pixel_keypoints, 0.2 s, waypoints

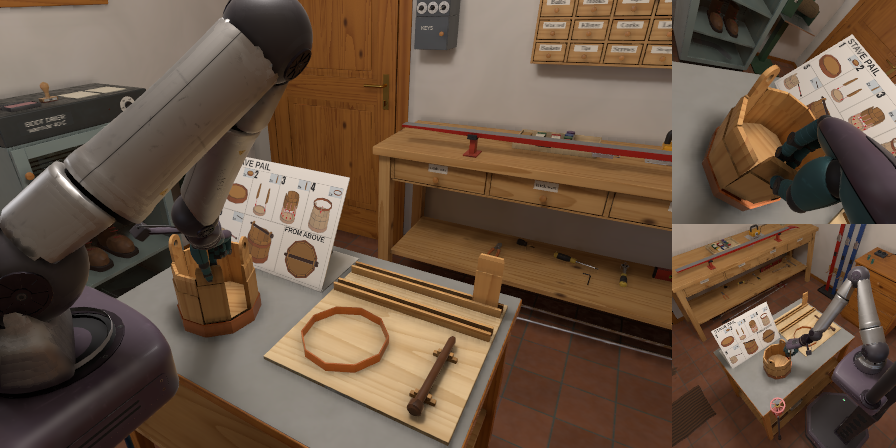R -269 104 931, 1 85 52, -20 -51 84, 4, tips 15 37 124, 24 56 125, 6 56 124, -10 43 56, -22 42 51. Base. Camera 669, -3 -89 -46

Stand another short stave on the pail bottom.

R362500498372578498373571492t502517494i498492496m500492495r500500500l500500500 B500500500
